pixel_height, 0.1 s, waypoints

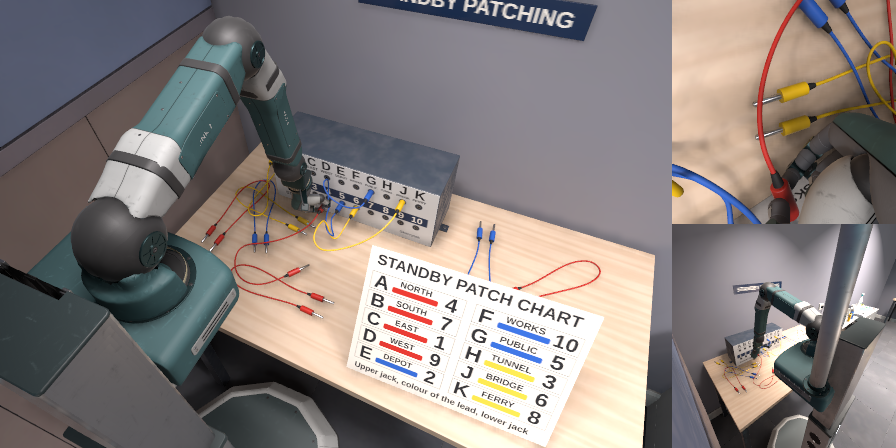R -74 910 837, 71 68 20, -70 64 30, 3, tips 17 34 107, 18 58 109, 7 45 62. Base. Camera 963, -3 76 65, 100 5 0

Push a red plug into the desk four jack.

R325206054501499500497t502512495i502489494m500500500 B500500500
